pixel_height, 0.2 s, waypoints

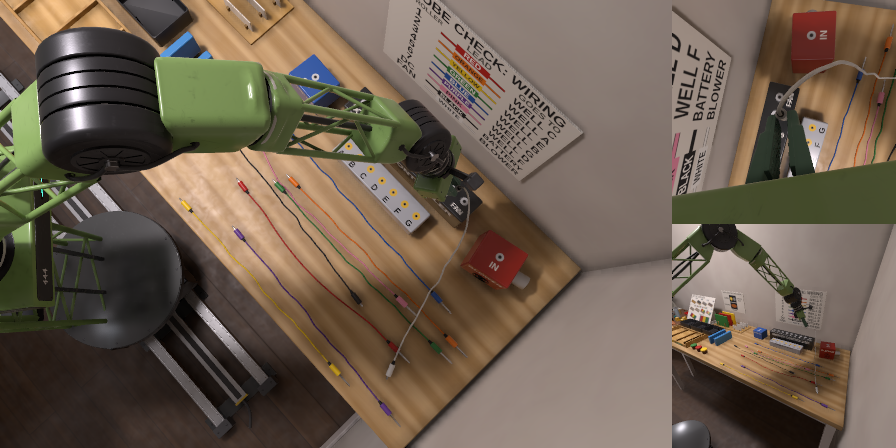R 209 994 237, 43 89 -15, -33 0 -94, 11. Camera 1188, -3 99 17, 100 3 0

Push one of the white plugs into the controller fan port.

R468190178496495488490
